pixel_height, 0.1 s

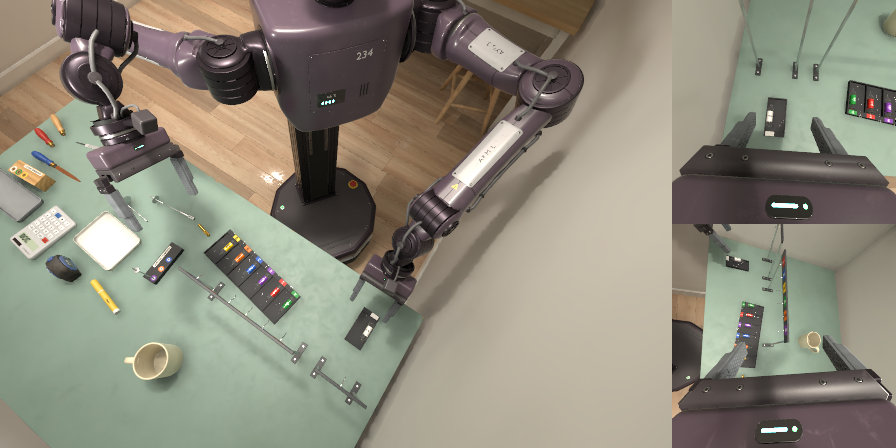R -283 515 246, 25 79 -56, -47 -41 -78, 110. L 111 769 110, -33 80 -51, -84 1 55, 80. Base. Camera 912, 3 92 38, 100 -4 0

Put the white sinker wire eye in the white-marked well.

done
